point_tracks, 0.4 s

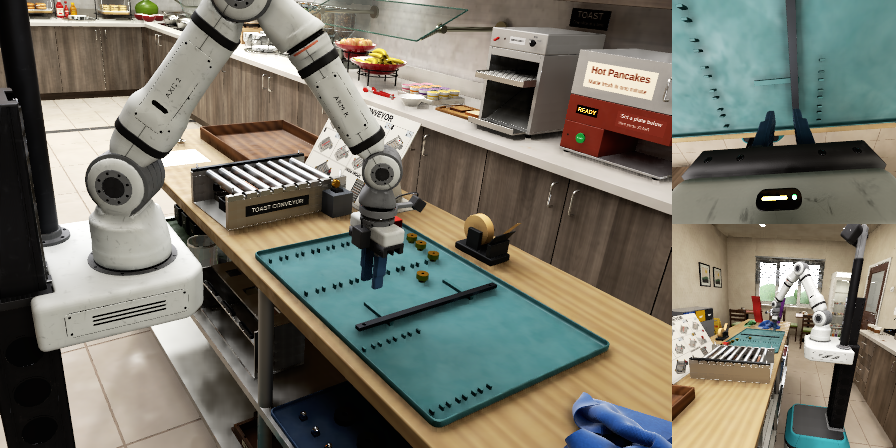R 69 104 1115, -6 92 40, 53 37 -76, 25. Base. Camera 635, 6 -92 -39
0: (376.2, 220.1, 1.067)
1: (364.2, 272.1, 1.132)
2: (377.8, 282.4, 1.098)
base: (0.000, 0.000, 0.000)

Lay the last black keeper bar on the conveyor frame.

0: (382.0, 225.4, 1.050)
1: (369.6, 278.2, 1.114)
2: (383.7, 288.7, 1.080)
